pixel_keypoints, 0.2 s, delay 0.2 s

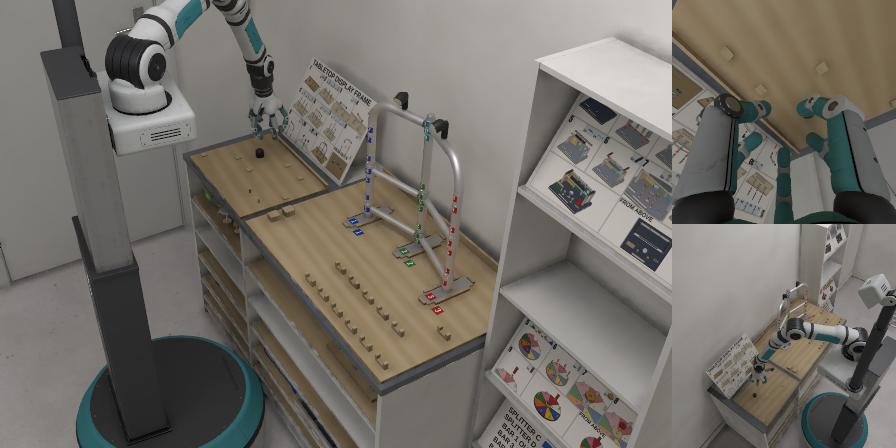R -221 -312 2621, 6 72 69, -48 -59 65, 59, tips 0 -38 147, 36 -11 147, 22 30 146, -22 30 147, -35 -12 147. Base. Camera 1488, 1 -80 -60

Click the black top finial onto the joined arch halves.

R418327529429380527416361528t500500500i500500500m501501500r500500500l501500500
